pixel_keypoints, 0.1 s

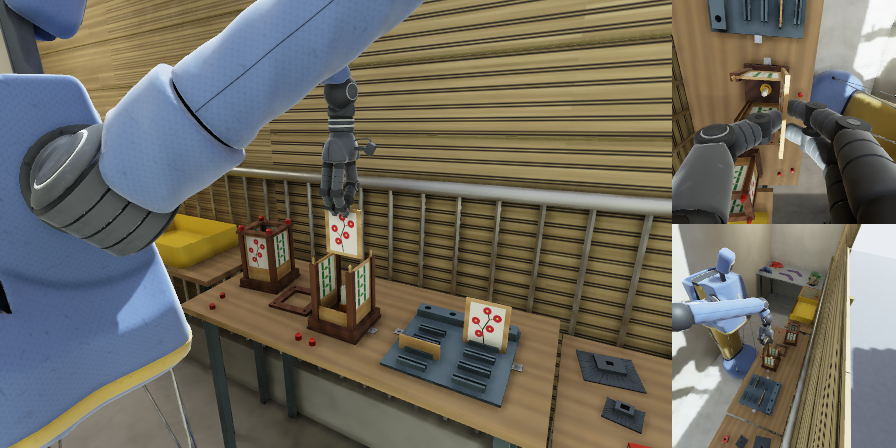R 15 -41 911, 2 96 28, -53 24 -81, 0, tips 0 -12 176, 15 10 178, -15 10 178. Base. Camera 595, -4 -95 -31

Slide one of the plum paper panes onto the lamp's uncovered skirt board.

R493409515495480515491483515t500514494i500490496m500489496 B500500500
